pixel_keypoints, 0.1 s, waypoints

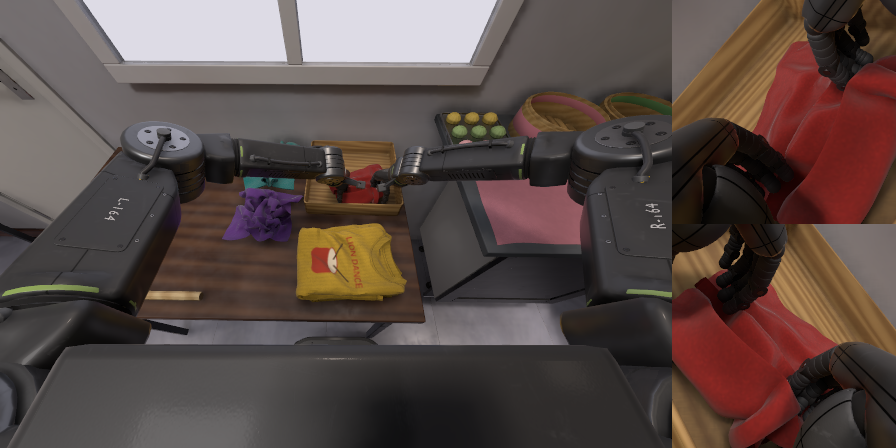R 134 -90 698, 0 61 79, -36 -74 57, 44, tips 13 11 105, 18 68 105, 3 68 105, -10 68 102, -23 70 92. L 19 -94 700, -1 62 79, -25 76 -60, 44, tips 13 -11 104, 18 -67 106, 3 -67 106, -11 -68 102, -23 -69 91. Base. Head 0 58. Camera 1338, 0 -53 -85

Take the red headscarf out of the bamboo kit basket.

R554389446553453449541430459t500500500i500501500m500500500r500500500l500499500 L504387444500451448506428458t500501500i500500500m500500500r500500500l500500500 B500499500 E500500
